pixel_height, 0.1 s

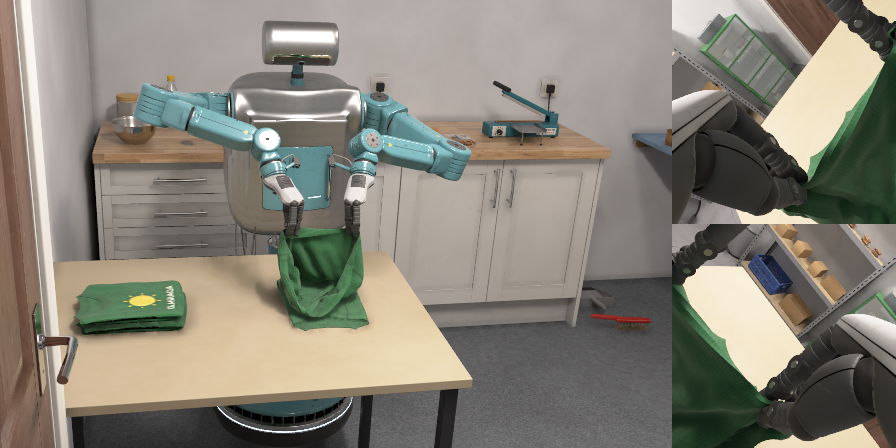R -73 672 1733, 5 99 -9, 50 -10 -86, 0, tips 16 37 125, 25 47 125, 3 46 125. L 70 674 1763, -1 100 -9, 11 9 99, 0, tips 13 -38 125, 21 -47 124, 3 -48 125. Base. Camera 856, 2 35 94, 100 -5 0

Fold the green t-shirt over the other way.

R291231183500500500500t501522492i495489495m502494497 L350230182500500500500t504476491i498512495m501505497 B500500500
